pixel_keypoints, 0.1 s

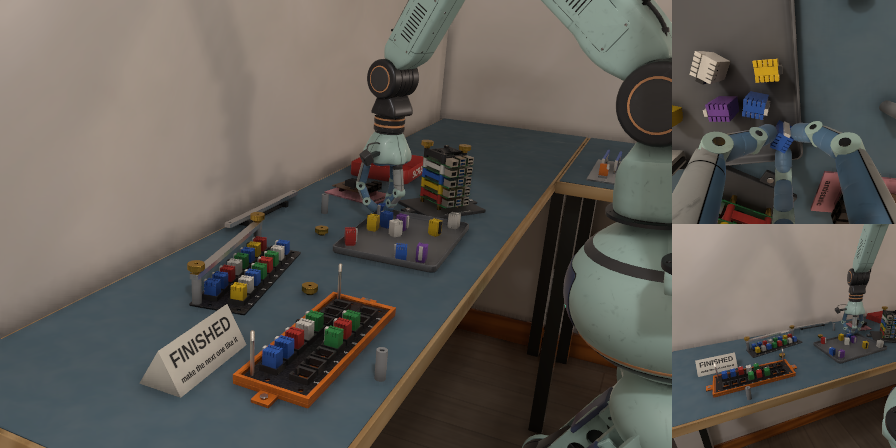R 93 -38 1400, -5 94 34, -51 -32 80, 18, tips 0 -17 146, 15 8 147, -15 8 146. Base. Camera 465, 5 -94 -34

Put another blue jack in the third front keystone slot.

R551364493550455498543450489t500506498i490495495m509496496
